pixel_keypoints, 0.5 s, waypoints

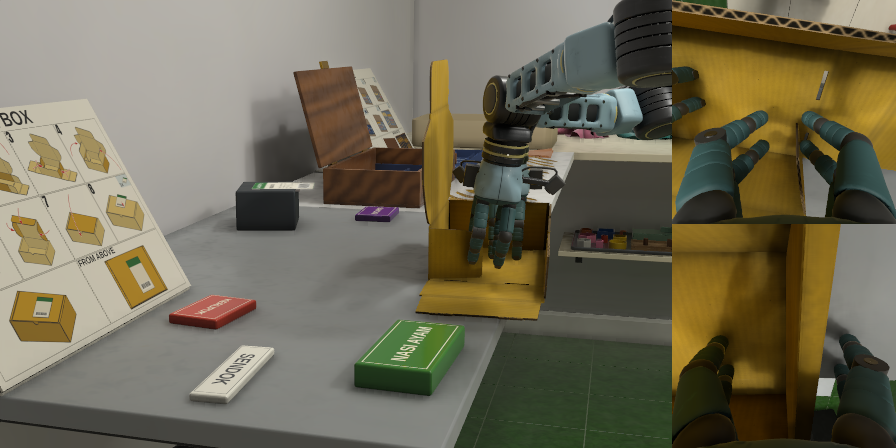R 282 31 1518, 1 98 21, 23 -20 95, 112, tips 18 -66 131, 19 66 131, -19 66 131, -19 -67 131. L 218 39 1342, -13 95 29, -11 27 -96, 34, tips 18 26 131, 19 -24 131, -19 -24 131, -19 26 131. Base. Camera 1139, -1 -98 -19

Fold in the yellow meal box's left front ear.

R670431498665555503671521501t502501501i500500500m500500500r500501501 L635409546620530539624518541t500500500i500499500m500499500r500500500 B499500500
